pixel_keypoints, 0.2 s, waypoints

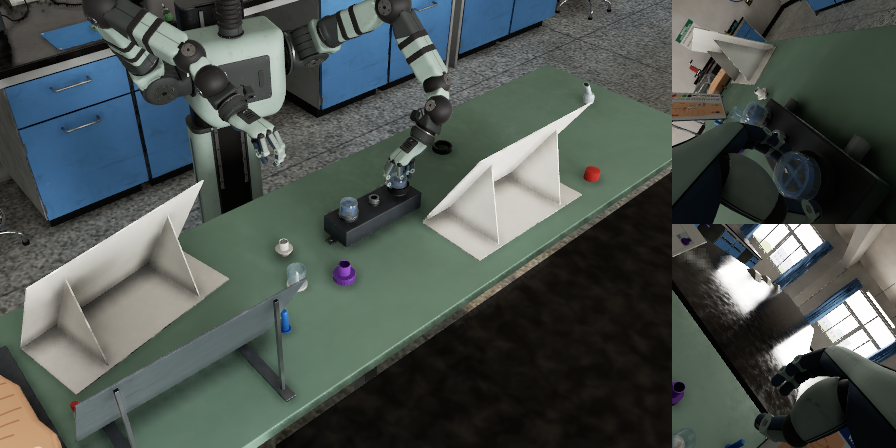R -136 -136 1434, 25 87 42, 72 12 -68, 29, tips 12 18 104, 20 60 105, 5 60 105, -8 34 56. L 164 -117 1760, 0 79 62, 84 -33 43, 53, tips 13 -7 105, 20 -73 105, 5 -73 106, -8 -34 54. Base. Camera 1097, 0 -78 -62

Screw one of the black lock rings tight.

R417322500428402499441403502t500500500i500500500m500500500r500500501 L565371500568422503556439497t499499500i500501500m500502500r500500502 B500500500
